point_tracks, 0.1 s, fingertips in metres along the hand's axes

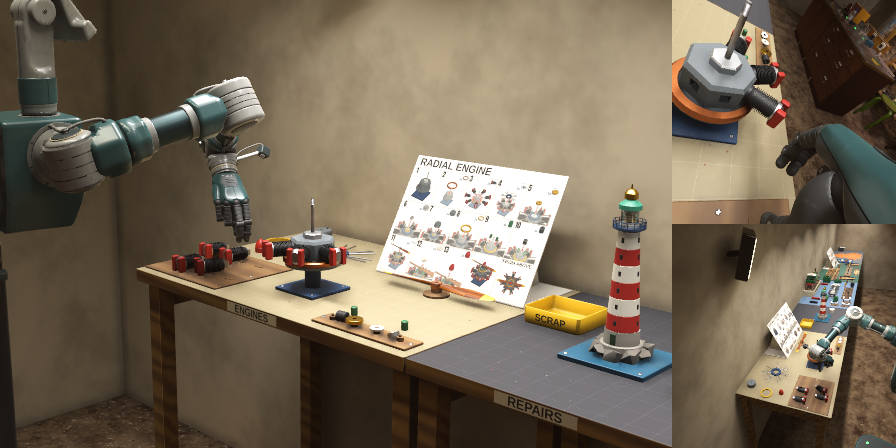R -218 21 2262, 4 97 22, 30 20 -93, 46, tips 15 16 124, 23 77 125, 6 77 125, -10 40 66, -22 39 59. Base. Camera 1433, 0 -98 -22
0: (235.5, 180.3, 2.235)
1: (235.8, 229.4, 2.293)
2: (241.9, 235.5, 2.231)
3 thumb: (0.015, 0.016, 0.124)
4 index: (0.023, 0.077, 0.125)
5 middle: (0.006, 0.077, 0.125)
6 ring: (-0.010, 0.040, 0.066)
7 little: (-0.022, 0.039, 0.059)
base: (0.000, 0.000, 0.000)

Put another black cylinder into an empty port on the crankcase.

0: (236.2, 180.7, 2.236)
1: (236.4, 229.8, 2.293)
2: (242.5, 235.9, 2.232)
7 little: (-0.021, 0.039, 0.059)
base: (0.022, -0.025, 0.094)
